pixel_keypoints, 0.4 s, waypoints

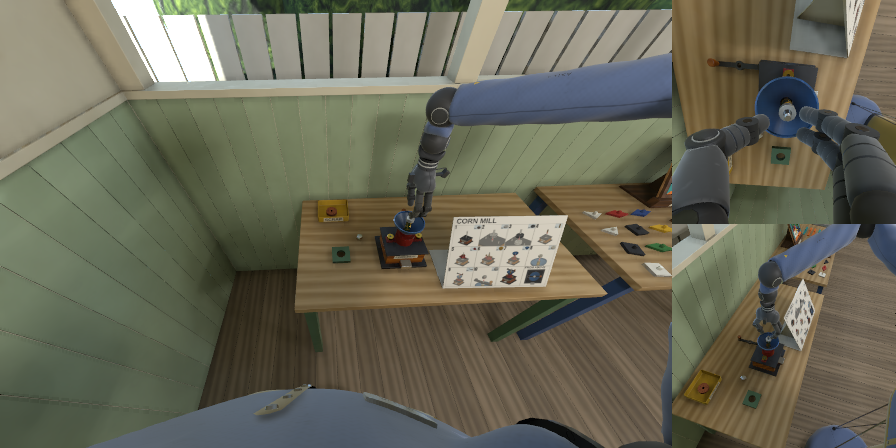R 290 -63 837, 2 68 74, 9 73 -67, 37, tips 0 -31 176, 15 29 178, -15 29 178. Base. Camera 1614, 0 -67 -74

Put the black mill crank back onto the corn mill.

R588419570574450562586465562t500499500i500501500m500502500 B500500500
